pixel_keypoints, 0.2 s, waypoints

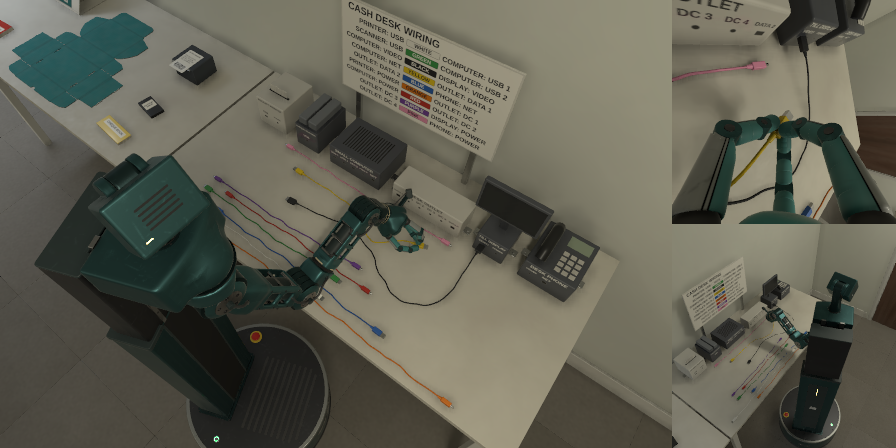R 237 53 1381, 72 55 42, 2 59 -81, 4, tips 0 -15 151, 2 1 145, -13 8 152. Base. Camera 1292, -3 -53 -85

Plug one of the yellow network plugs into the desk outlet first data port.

R547489502575515505576520510t499514493i499499500m517486487
